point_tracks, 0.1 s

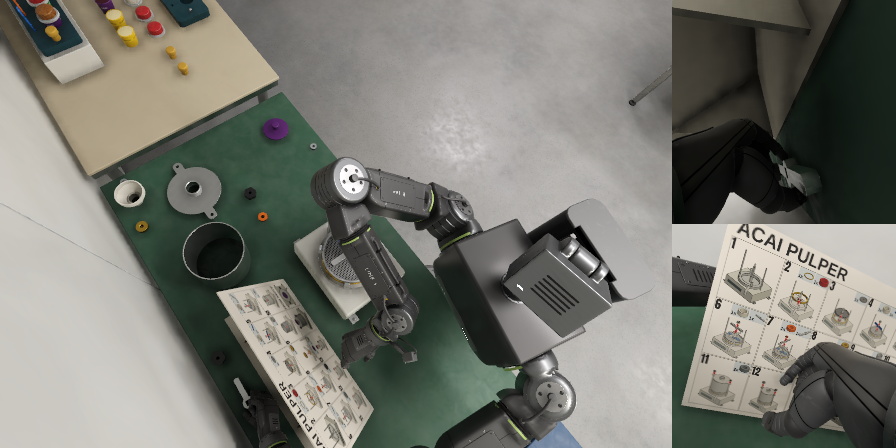R 49 327 900, 2 62 79, -95 26 -17, 22, tips 13 15 104, 12 63 105, 5 37 62, -8 34 55, -18 32 50. L -216 455 961, -80 -3 60, -28 90 -33, 22, tips 13 -15 105, 13 -64 105, 5 -37 62, -8 -34 56, -18 -33 50. Base. Camera 1844, 7 -36 -93
0: (356.9, 342.5, 0.805)
1: (364.0, 358.4, 0.904)
2: (347.3, 364.0, 0.896)
3: (0.013, 0.015, 0.104)
4: (0.012, 0.063, 0.105)
5: (0.005, 0.037, 0.062)
6: (-0.008, 0.034, 0.055)
7: (-0.018, 0.032, 0.050)
10: (283.9, 418.9, 0.890)
11: (246.6, 411.9, 0.954)
12: (252.5, 394.2, 0.968)
13: (0.013, -0.015, 0.105)
14: (0.013, -0.064, 0.105)
15: (0.005, -0.037, 0.062)
16: (-0.008, -0.034, 0.056)
17: (-0.018, -0.033, 0.050)
base: (0.000, 0.000, 0.000)

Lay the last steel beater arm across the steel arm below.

0: (357.0, 342.6, 0.805)
1: (364.0, 358.5, 0.904)
2: (347.4, 364.1, 0.896)
3: (0.013, 0.016, 0.104)
4: (0.012, 0.062, 0.105)
5: (0.006, 0.037, 0.063)
7: (-0.018, 0.033, 0.050)
10: (284.0, 418.8, 0.890)
11: (246.9, 411.3, 0.955)
12: (252.4, 394.9, 0.968)
13: (0.013, -0.019, 0.105)
14: (0.013, -0.061, 0.105)
15: (0.005, -0.037, 0.063)
